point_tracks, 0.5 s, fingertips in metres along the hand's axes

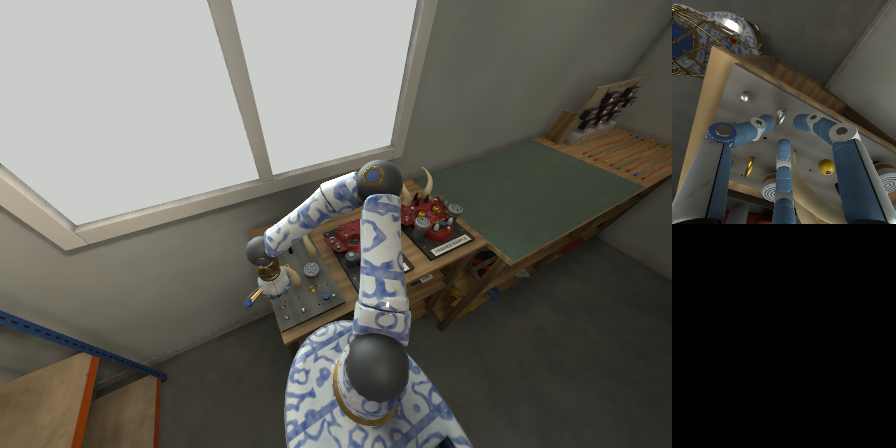R -185 240 739, 0 69 73, -43 -65 62, 27, tips 0 -21 147, 19 10 147, -19 11 147. Base. Camera 1613, 0 -69 -72
0: (271.4, 277.0, 0.652)
1: (280.9, 301.8, 0.725)
2: (276.9, 289.7, 0.754)
3 thumb: (0.000, -0.021, 0.147)
4 index: (0.019, 0.010, 0.147)
5 middle: (-0.019, 0.011, 0.147)
base: (0.000, 0.000, 0.000)

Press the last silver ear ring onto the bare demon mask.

0: (273.2, 281.0, 0.671)
1: (281.9, 303.5, 0.747)
2: (278.7, 294.0, 0.770)
3 thumb: (0.000, -0.015, 0.147)
4 index: (0.014, 0.008, 0.147)
5 middle: (-0.014, 0.008, 0.147)
